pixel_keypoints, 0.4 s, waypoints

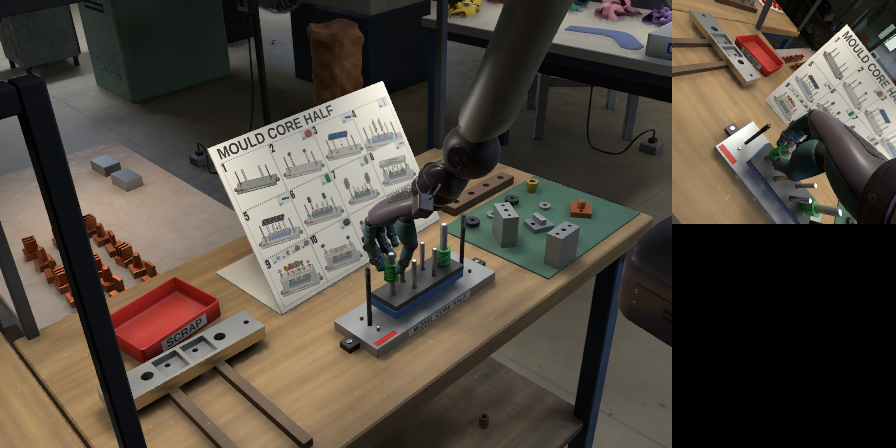R 85 62 1060, 5 85 52, -88 -21 43, 16, tips 15 32 125, 21 62 125, 3 63 126, -12 57 122, -28 59 109. Base. Camera 702, -6 -86 -50

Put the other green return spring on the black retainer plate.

R554485515560585517548580511t500510497i500495499m501494498r500501500l500501500 B500500500
